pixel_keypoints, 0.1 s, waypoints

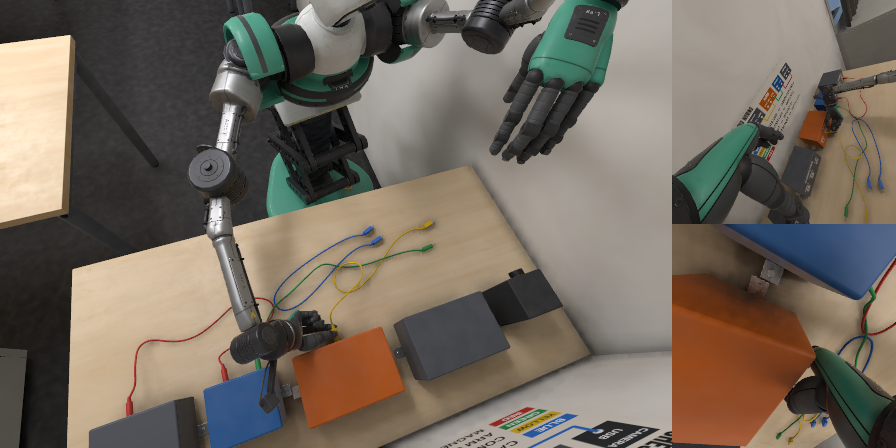R -1 245 680, 91 2 41, -40 24 88, 5, tips 17 55 117, 22 74 128, 4 75 127, -9 33 68, -20 33 62. L 233 -142 414, -10 50 86, 38 -78 50, 96, tips 15 12 123, 21 -106 124, 4 -106 125, -13 -107 122, -28 -104 102. Base. Camera 1516, 6 -44 -90

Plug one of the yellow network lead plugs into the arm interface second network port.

R446677505500666501498665493t506506498i499490498m501490497r500500499l501501500 L737208504673310503666389502 B500500500
